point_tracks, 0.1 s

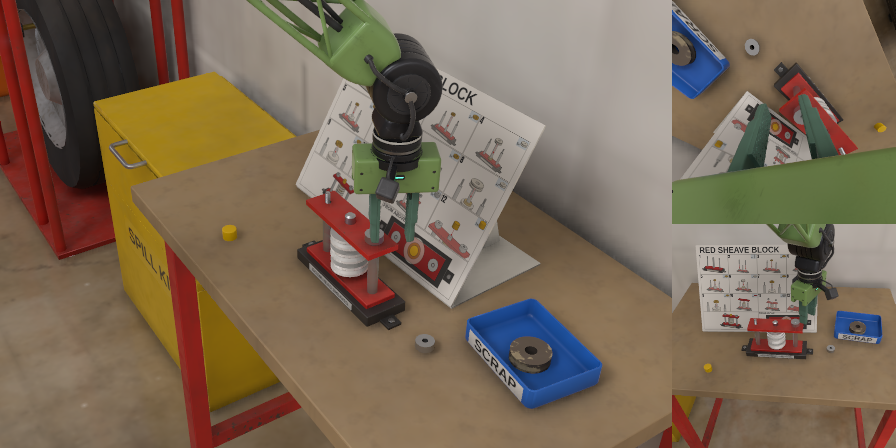R 77 19 1225, -1 82 57, -100 3 -6, 37. Base. Camera 857, 1 -82 -57
0: (394.8, 162.4, 1.157)
1: (411.1, 236.3, 1.227)
2: (370.2, 237.6, 1.223)
base: (0.000, 0.000, 0.000)

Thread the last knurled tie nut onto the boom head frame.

0: (403.5, 177.3, 1.151)
1: (418.4, 246.8, 1.229)
2: (379.0, 256.1, 1.210)
